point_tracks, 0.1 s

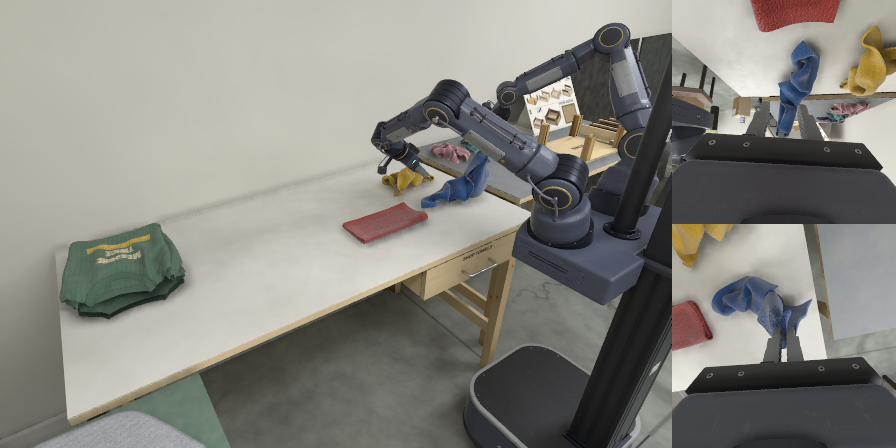R 554 -265 1566, -11 79 60, 93 -13 34, 7. L 295 -183 1470, 65 42 64, -41 -51 76, 40. Base. Camera 1589, -3 -86 -50
0: (495.9, 121.0, 1.493)
1: (482.0, 151.6, 1.561)
2: (487.9, 151.1, 1.570)
10: (401.0, 152.0, 1.394)
11: (415.2, 166.8, 1.493)
12: (424.9, 173.8, 1.448)
base: (0.000, 0.000, 0.000)

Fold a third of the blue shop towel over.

0: (496.1, 115.3, 1.472)
1: (482.1, 146.4, 1.541)
2: (487.5, 145.7, 1.551)
10: (398.5, 153.4, 1.379)
11: (415.4, 163.7, 1.477)
12: (426.3, 170.8, 1.430)
